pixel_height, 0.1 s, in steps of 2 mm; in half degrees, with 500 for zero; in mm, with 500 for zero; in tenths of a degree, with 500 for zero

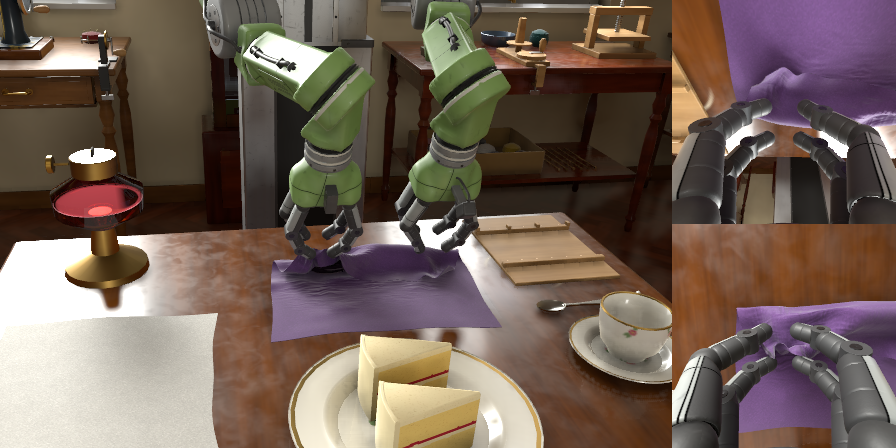R -9 424 824, -5 95 32, 98 0 17, 16, tips 18 -18 146, 18 14 146, -18 16 146, -18 -15 146. L 152 424 852, -5 95 31, -98 0 -18, 23, tips 18 20 147, 18 -19 146, -18 -17 146, -18 18 147. Base. Camera 1247, 1 43 90, 100 -3 0

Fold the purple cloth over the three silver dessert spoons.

R319245417485500498525t500489500i500514500m500515500r500484500 L441239417486500498520t500510500i500490500m500488500r500510500 B500500500
